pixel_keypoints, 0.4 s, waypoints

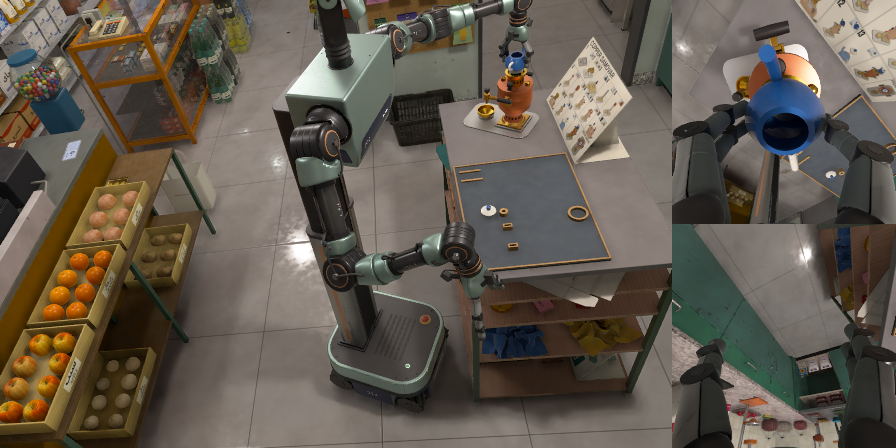R 371 206 1298, 44 70 55, 40 -71 58, 126, tips 0 -75 146, 12 74 147, -12 74 147. L 673 -612 2000, 19 68 71, 61 48 -63, 74, tips 0 47 146, 12 -44 147, -12 -44 147. Base. Camera 2268, -19 -68 -70

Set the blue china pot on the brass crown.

R636578500t500500500i500500500m500500500 L679215504686264506668256502t500486499i500512499m500512499 B500500500
